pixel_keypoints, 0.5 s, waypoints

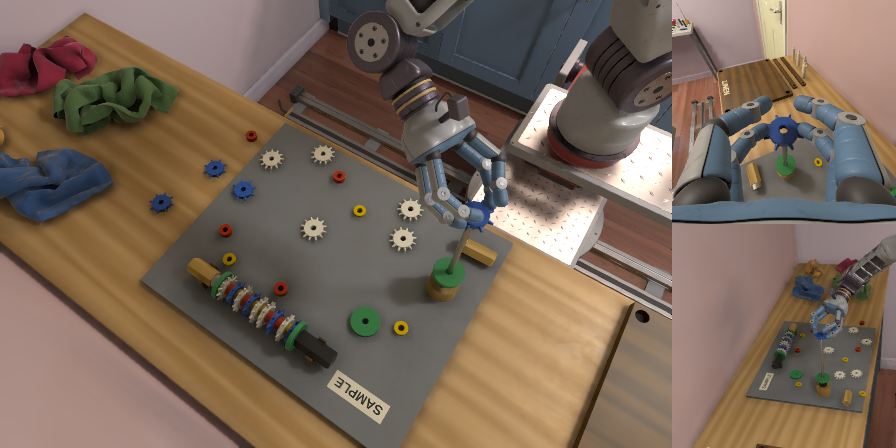R 189 -21 616, 51 86 0, -84 49 -24, 23, tips 18 -20 146, 18 19 145, -18 24 147, -18 -26 147. Base. Camera 853, -4 -47 -88

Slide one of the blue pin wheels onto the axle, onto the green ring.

R583436661634524660611547661t500500500i500500500m500494499r500507498 B500500500
